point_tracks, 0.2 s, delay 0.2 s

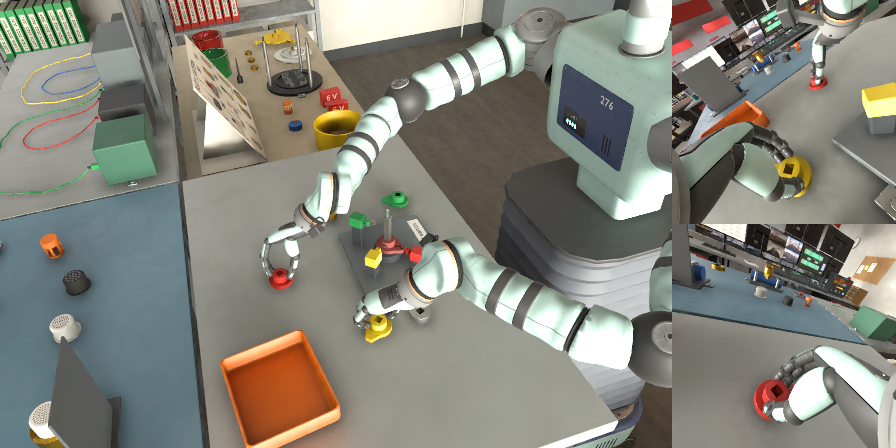R -112 96 1026, -6 94 32, -94 -16 29, 26, tips 13 20 105, 20 58 106, 6 58 105. L 77 167 918, 2 56 83, 98 -18 9, 28, tips 12 -20 104, 20 -59 105, 5 -61 105. Base. Camera 754, -7 -76 -65
0: (280.6, 213.9, 0.988)
1: (289.6, 273.0, 1.020)
2: (268.9, 268.8, 1.033)
3: (0.013, 0.020, 0.105)
4: (0.020, 0.058, 0.106)
5: (0.006, 0.058, 0.105)
10: (381.4, 285.6, 0.818)
11: (390.9, 313.6, 0.920)
12: (365.0, 318.9, 0.916)
13: (0.012, -0.020, 0.104)
14: (0.020, -0.059, 0.105)
15: (0.005, -0.061, 0.105)
base: (0.000, 0.000, 0.000)

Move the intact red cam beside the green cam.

0: (280.7, 214.2, 0.988)
1: (285.0, 272.4, 1.023)
2: (273.7, 270.1, 1.030)
3: (0.018, 0.062, 0.082)
4: (0.017, 0.034, 0.096)
5: (0.004, 0.036, 0.094)
10: (381.4, 285.6, 0.818)
11: (394.8, 312.8, 0.920)
12: (361.2, 319.7, 0.915)
13: (0.012, -0.012, 0.104)
14: (0.020, -0.066, 0.105)
15: (0.005, -0.067, 0.105)
